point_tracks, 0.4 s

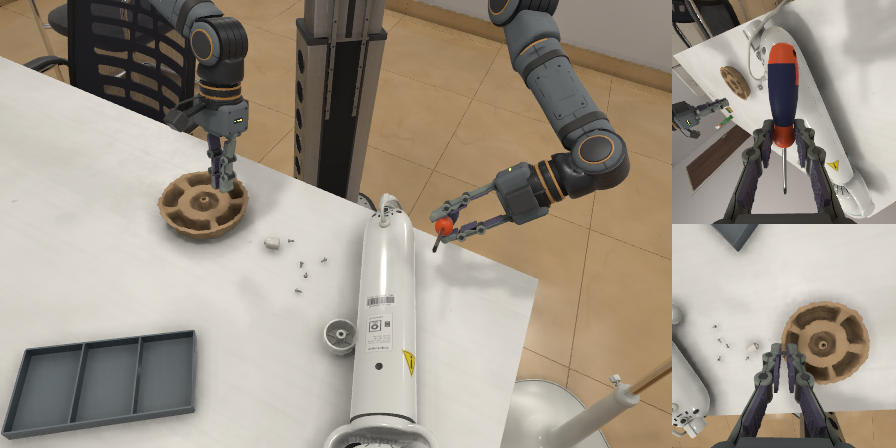R -198 -76 790, -12 84 54, -80 -40 45, 7. L 178 0 726, -80 38 46, 48 87 13, 27. Camera 683, 9 -66 -74
0: (219.9, 112.4, 0.725)
1: (226.6, 181.9, 0.784)
2: (216.0, 176.4, 0.796)
10: (520.6, 192.2, 0.671)
11: (452.8, 235.5, 0.729)
12: (439.7, 210.4, 0.724)

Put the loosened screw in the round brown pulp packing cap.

0: (190.8, 122.2, 0.759)
1: (190.6, 187.9, 0.814)
2: (181.6, 183.9, 0.819)
10: (520.9, 192.8, 0.671)
11: (449.0, 225.6, 0.734)
12: (443.8, 220.9, 0.719)
